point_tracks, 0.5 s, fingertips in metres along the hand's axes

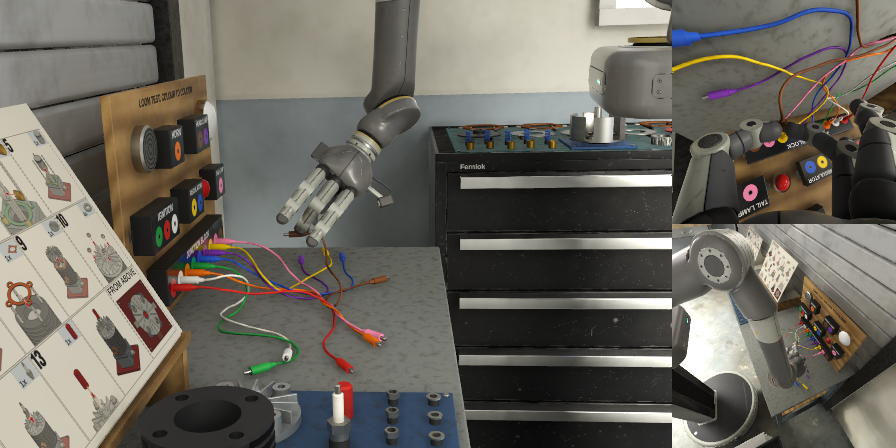R -65 13 1323, -60 79 -14, 8 -12 -99, 3, tips 0 -15 158, 30 94 176, 0 11 161, -30 95 176. Base. Camera 411, -3 -97 -24
0: (338.9, 176.8, 1.340)
1: (297.8, 231.3, 1.334)
2: (298.3, 229.9, 1.312)
3 thumb: (0.000, -0.015, 0.158)
4 index: (0.030, 0.094, 0.176)
5 middle: (0.000, 0.011, 0.161)
6 ring: (-0.030, 0.095, 0.176)
base: (0.000, 0.000, 0.000)

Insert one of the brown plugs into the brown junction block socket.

0: (289.1, 180.9, 1.371)
1: (246.6, 231.8, 1.376)
2: (244.1, 230.4, 1.356)
3 thumb: (0.000, 0.008, 0.141)
4 index: (0.030, 0.095, 0.176)
5 middle: (0.000, -0.024, 0.131)
